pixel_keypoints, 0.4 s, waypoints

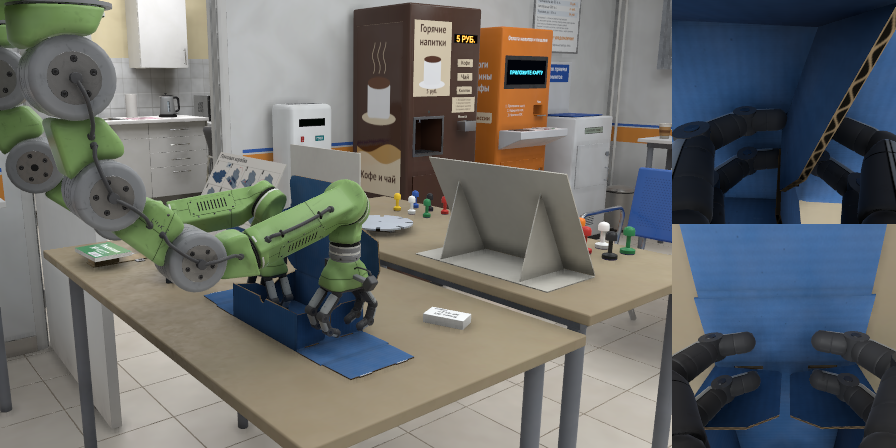R 12 207 1267, -3 96 26, -79 14 -60, 42, tips 19 -29 131, 18 29 131, -18 29 131, -18 -28 131. L -150 198 1477, 2 98 22, -62 -16 77, 0, tips 18 10 128, 18 -6 128, -18 -7 128, -18 7 128. Base. Camera 510, 0 -98 -22

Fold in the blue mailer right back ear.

R523556466534646455505646482t500502499i500497500m500497500r500502500 L431562502430637502434640502t500494499i500506498m500507498r500493498 B500500500
